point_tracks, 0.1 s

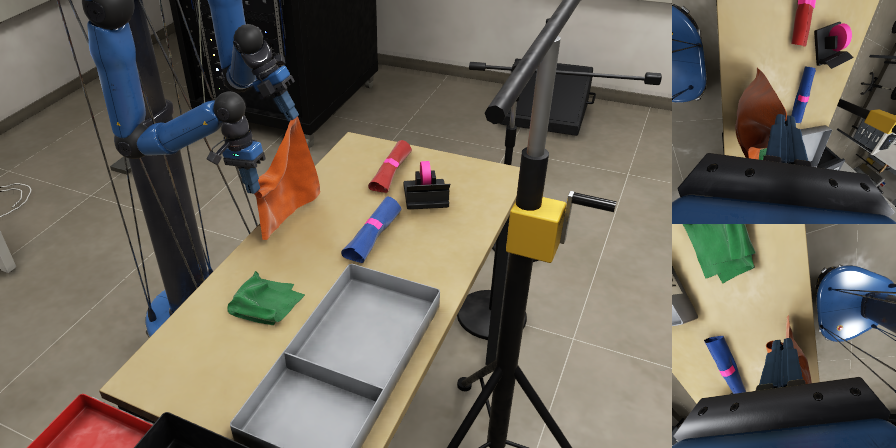R -214 -95 1772, 18 82 54, -86 -13 49, 3. L -119 -292 1847, 48 81 34, 75 -17 -64, 2. Base. Camera 1165, -6 -80 -60
0: (239.7, 144.6, 1.707)
1: (255.3, 186.4, 1.766)
2: (248.2, 185.5, 1.778)
10: (267.7, 73.9, 1.807)
11: (293.5, 112.5, 1.840)
12: (287.7, 114.7, 1.854)
base: (0.000, 0.000, 0.000)

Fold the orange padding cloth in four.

0: (241.0, 145.4, 1.707)
1: (256.6, 187.2, 1.766)
2: (248.8, 186.1, 1.778)
10: (269.1, 74.3, 1.806)
11: (294.3, 113.2, 1.840)
12: (289.0, 115.1, 1.853)
